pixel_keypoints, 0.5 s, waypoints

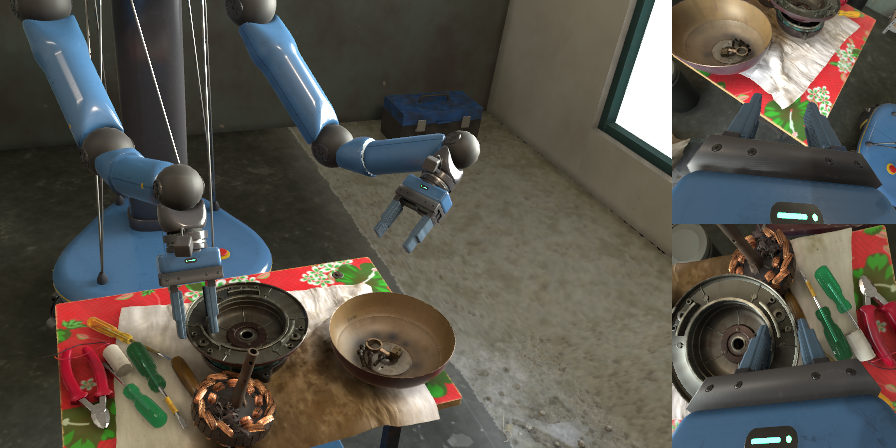R -219 164 1098, 13 99 1, -93 12 -34, 39. L 112 25 1329, -60 77 -21, -73 -42 54, 60. Camera 834, 8 -84 -54

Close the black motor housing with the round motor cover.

R352553509369662502356666514 L593447500541505500574531500
